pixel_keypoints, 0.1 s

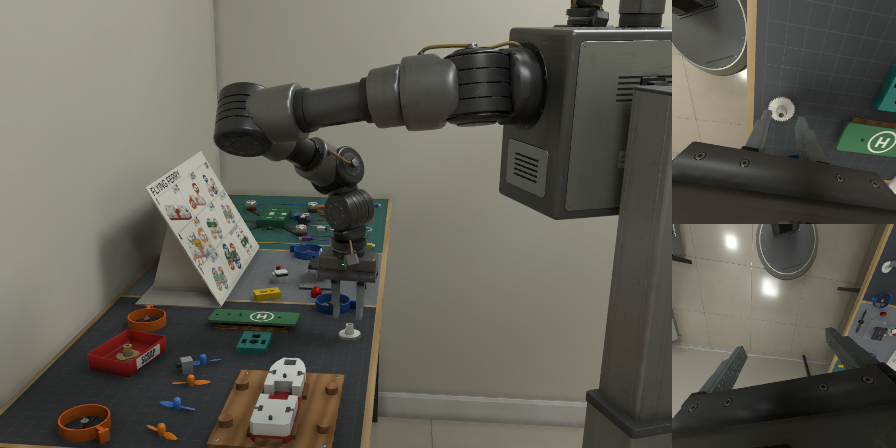R 488 -276 1474, 0 96 28, -96 7 -26, 110. L 23 173 1437, -1 96 28, -98 -6 17, 34. Camera 619, 0 -96 -28

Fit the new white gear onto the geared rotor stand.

R745203500 L513555505499642499526640509
